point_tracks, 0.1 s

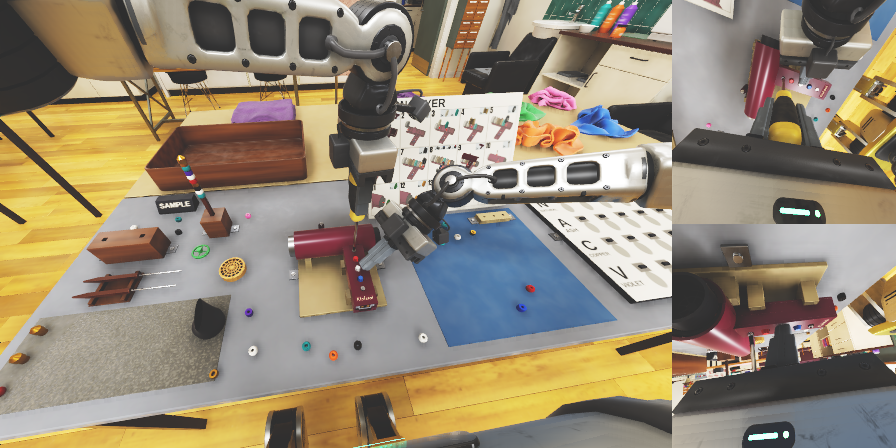R 63 79 448, -65 68 34, 38 68 -63, 0. L 37 -40 377, 0 68 73, 23 71 -66, 29. Base. Head -8 47. Camera 455, 0 -68 -73
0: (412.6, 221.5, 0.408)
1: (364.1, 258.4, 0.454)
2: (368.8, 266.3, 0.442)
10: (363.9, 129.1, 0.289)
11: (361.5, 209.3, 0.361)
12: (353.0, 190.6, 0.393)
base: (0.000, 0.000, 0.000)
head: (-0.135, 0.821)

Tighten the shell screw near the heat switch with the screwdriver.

0: (411.6, 222.8, 0.409)
1: (363.5, 259.6, 0.456)
2: (368.1, 267.5, 0.443)
10: (362.5, 131.9, 0.293)
11: (353.1, 208.6, 0.368)
12: (358.8, 193.9, 0.393)
